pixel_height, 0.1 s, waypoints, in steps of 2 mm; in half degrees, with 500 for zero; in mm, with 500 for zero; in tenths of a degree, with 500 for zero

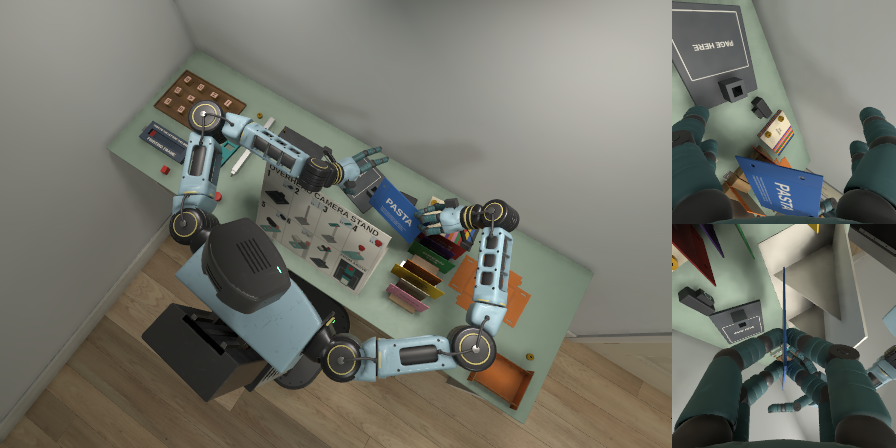R 217 1002 325, -67 71 20, -65 -44 -62, 0, tips 19 -6 131, 19 7 131, -19 7 131, -19 -6 130. L 67 1020 479, 63 69 36, 60 -72 36, 112, tips 19 76 125, 19 -76 125, -19 -75 125, -19 76 125. Base. Camera 2009, -2 95 30, 100 2 0

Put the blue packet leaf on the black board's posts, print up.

R414210502490509510500t500509496i500486493m500486493r500513493 L365171493500499500500t500500499i500500499m500500499r500500500 B500500500
